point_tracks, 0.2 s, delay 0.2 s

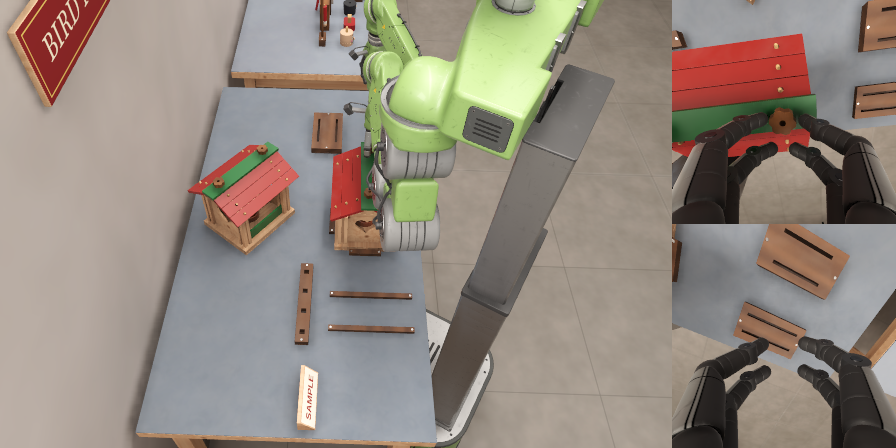R 121 -442 1704, -1 62 78, -42 -71 56, 32, tips 18 -24 146, 18 24 146, -18 24 147, -18 -24 146. L 108 -208 1477, -1 63 78, 17 -76 62, 33, tips 18 23 146, 18 -26 147, -18 -14 143, -18 14 144. Base. Camera 1254, 1 -62 -78
0: (376.3, 48.8, 1.610)
1: (377.5, 87.0, 1.689)
2: (369.8, 77.6, 1.718)
3: (0.018, -0.024, 0.146)
4: (0.018, 0.024, 0.146)
5: (-0.018, 0.024, 0.147)
6: (-0.018, -0.024, 0.146)
10: (377.9, 112.1, 1.384)
11: (376.0, 140.2, 1.494)
12: (373.5, 153.5, 1.461)
13: (0.018, 0.023, 0.146)
14: (0.018, -0.026, 0.147)
15: (-0.018, -0.014, 0.143)
16: (-0.018, 0.014, 0.144)
base: (0.000, 0.000, 0.000)

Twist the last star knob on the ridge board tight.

0: (376.3, 48.9, 1.610)
1: (377.5, 87.1, 1.689)
2: (369.8, 77.6, 1.718)
3: (0.018, -0.024, 0.147)
5: (-0.018, 0.024, 0.146)
6: (-0.018, -0.023, 0.146)
10: (375.3, 108.6, 1.392)
11: (365.5, 138.3, 1.497)
12: (379.1, 148.1, 1.474)
13: (0.018, 0.024, 0.147)
14: (0.018, -0.024, 0.146)
15: (-0.018, -0.024, 0.146)
16: (-0.018, 0.024, 0.147)
